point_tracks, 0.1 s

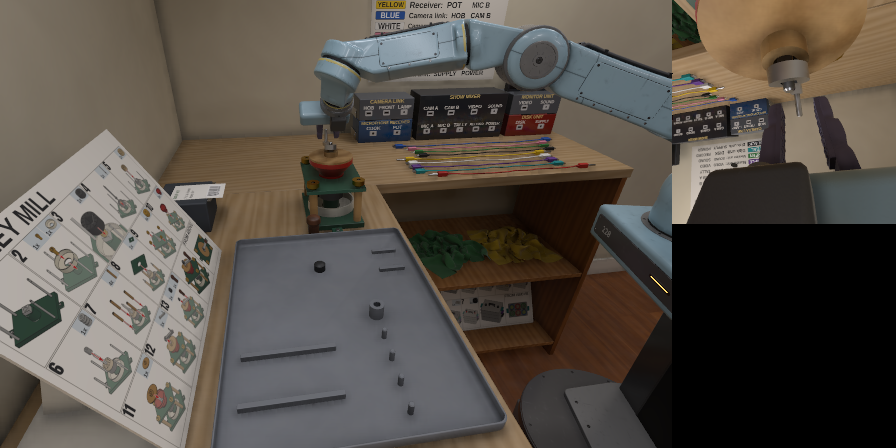R -5 -210 878, -7 41 91, -99 7 -11, 26. Camera 451, 0 -86 -50
0: (336.8, 94.5, 0.769)
1: (342.7, 131.1, 0.881)
2: (322.7, 132.1, 0.876)

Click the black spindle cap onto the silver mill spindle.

0: (337.7, 85.7, 0.740)
1: (345.1, 124.6, 0.852)
2: (320.5, 125.9, 0.845)
